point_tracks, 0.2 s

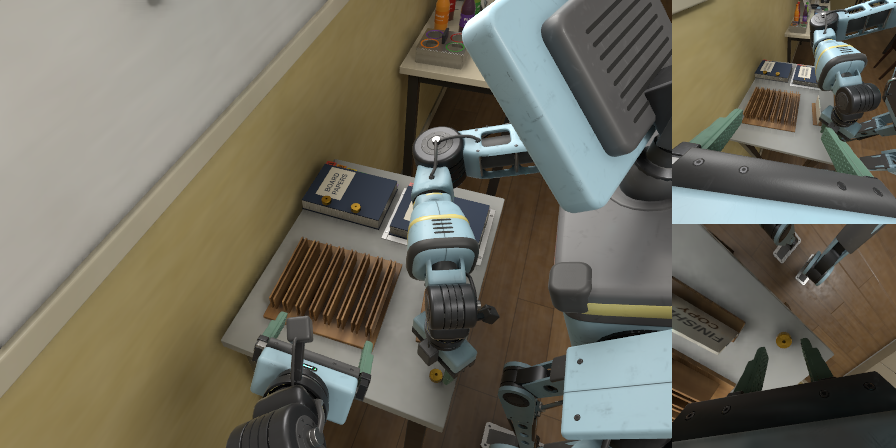R 192 267 885, 7 67 74, 55 59 -59, 46. L -17 150 626, 18 -28 94, 95 31 -9, 110. Base. Camera 900, -6 -66 -75
0: (443.5, 333.5, 0.796)
1: (425.6, 351.7, 0.905)
2: (449.4, 379.0, 0.866)
10: (299.9, 391.6, 0.512)
11: (368.7, 352.3, 0.620)
12: (276.3, 320.2, 0.631)
base: (0.000, 0.000, 0.000)

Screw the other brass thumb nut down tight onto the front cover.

0: (442.9, 336.3, 0.805)
1: (425.2, 354.0, 0.913)
2: (448.7, 381.2, 0.874)
10: (300.0, 391.5, 0.512)
11: (368.8, 352.2, 0.620)
12: (276.4, 320.1, 0.631)
